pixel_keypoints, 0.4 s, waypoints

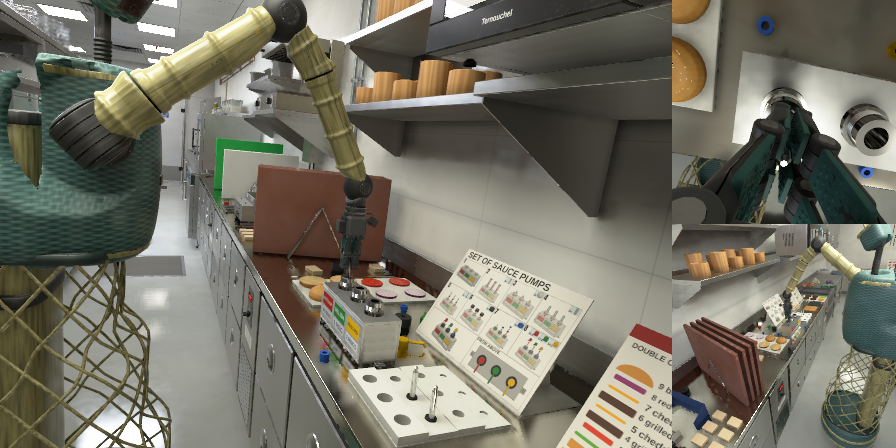R 40 116 1299, -10 98 19, 26 21 -94, 4. Base. Camera 544, 11 -98 -19

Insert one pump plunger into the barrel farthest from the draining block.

R517506503509561511514567494 B500500499
